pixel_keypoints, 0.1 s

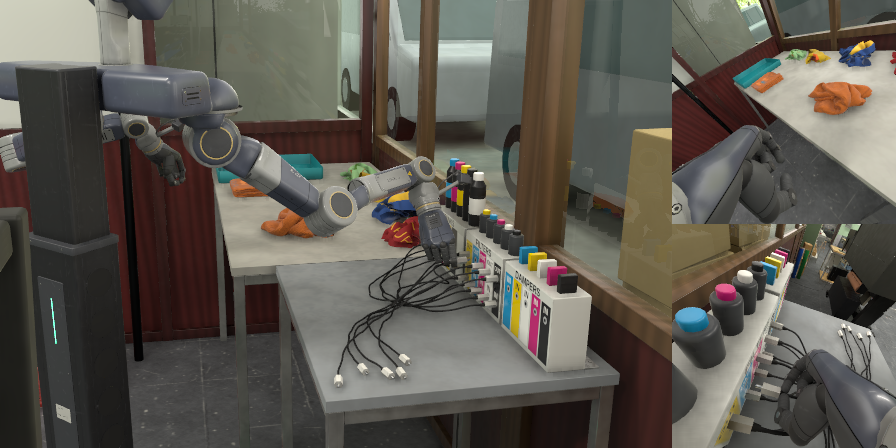R 277 99 1842, 30 87 38, 4 39 -92, 0, tips 17 37 107, 19 52 108, 7 45 62, -10 44 56, -22 42 50. L -438 -106 2172, 25 94 23, -16 27 -95, 7, tips 18 -31 106, 18 -63 108, 7 -44 74, -10 -40 66, -21 -40 59. Base. Camera 692, 0 -96 -28

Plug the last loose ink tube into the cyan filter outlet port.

R607495501617558503620565499t503515492i503487491m500500500r500500500l501500500 L331381500343444502345441499t500501500i500500501m500500499r500500500l500500500 B500500500
